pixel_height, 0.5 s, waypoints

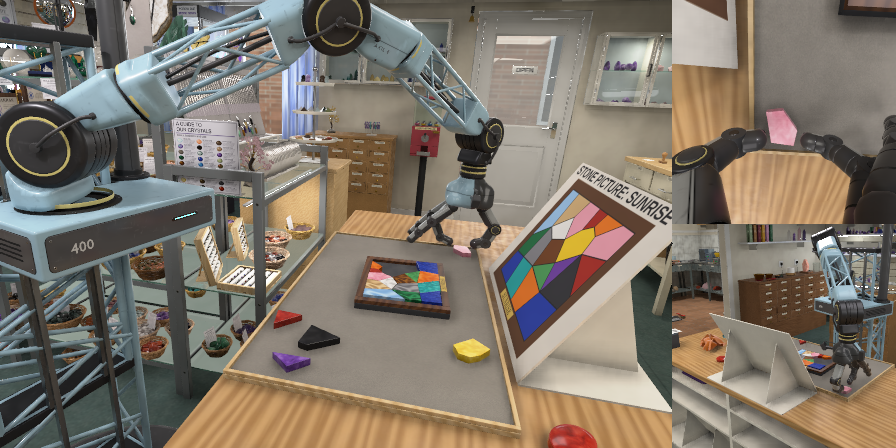R 330 354 985, -3 100 0, -98 -3 20, 40, tips 0 -33 158, 30 124 157, 0 30 160, -30 124 157. Camera 383, 1 30 95, 100 -4 0

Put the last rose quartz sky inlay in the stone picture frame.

R460246023500500500493t500505500i500500500m500496500r500500500
